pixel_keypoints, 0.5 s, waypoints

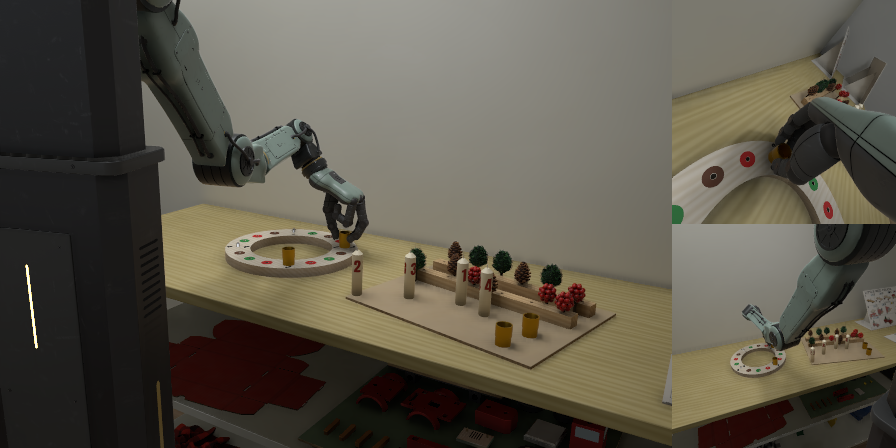R 21 23 1620, -1 96 28, 94 11 -34, 21, tips 18 36 148, 31 75 150, 8 75 149, -13 52 68. Base. Camera 506, 1 -96 -26

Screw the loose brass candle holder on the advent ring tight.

R508441501499510503515515497t500499500i500501500m500501500r500500500 B500500500
